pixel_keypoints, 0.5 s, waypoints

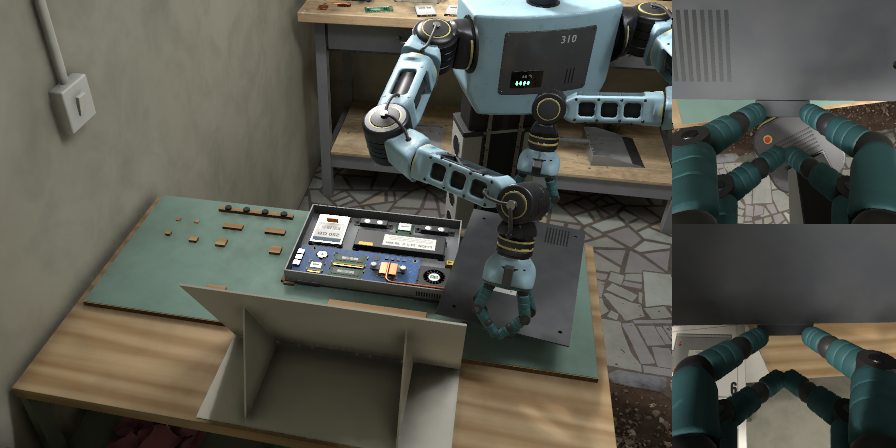R 276 178 1134, -12 96 25, 94 19 -30, 25, tips 19 -19 131, 19 21 132, -19 5 127, -19 -6 127. L 415 -33 1426, -7 92 38, -93 -19 30, 25, tips 19 19 131, 19 -22 131, -19 -5 127, -19 8 127. Base. Camera 925, -3 -80 -60

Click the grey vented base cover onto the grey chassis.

R611530534586617540600628538t500523490i500466482m500483490r500517490 L706399493684475497696482496t500489496i500518494m500503498r500497499 B500500500
